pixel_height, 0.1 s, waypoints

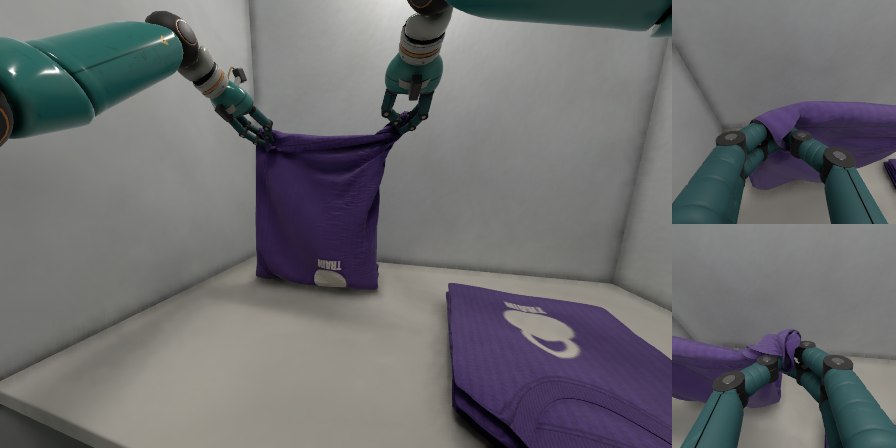R 140 -128 505, 11 47 88, 99 0 -12, 0, tips 0 -3 145, 12 4 147, -12 2 147. L -176 -116 594, 38 48 79, 90 -1 -43, 0, tips 0 5 146, 12 -4 148, -12 -6 147. Base. Head 5 10. Camera 292, 0 17 98, 100 0 0

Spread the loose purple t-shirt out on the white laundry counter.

R401123419500500499500t500531478i500473483m500476484 L266137408501499499500t500466476i500527483m500526485 B499500500 E502495
